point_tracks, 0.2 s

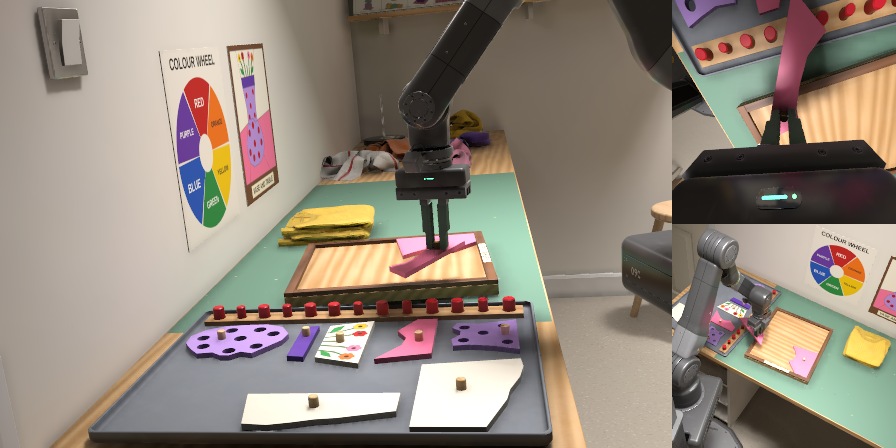R 163 27 1244, 10 97 22, -94 2 35, 11. Base. Camera 420, -10 -97 -23
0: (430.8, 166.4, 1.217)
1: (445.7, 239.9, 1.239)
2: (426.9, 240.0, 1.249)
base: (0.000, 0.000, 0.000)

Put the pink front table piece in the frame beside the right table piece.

0: (441.2, 160.0, 1.265)
1: (454.4, 230.4, 1.290)
2: (438.2, 231.3, 1.295)
